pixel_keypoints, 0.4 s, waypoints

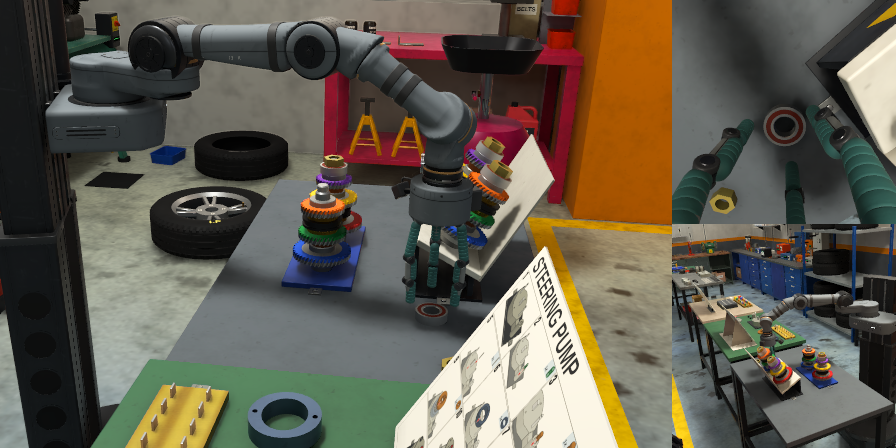R 165 115 1244, -3 93 38, 11 -37 92, 70. Base. Camera 583, 2 -93 -38

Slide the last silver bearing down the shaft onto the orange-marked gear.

R599528510594642510593605509 B500500500
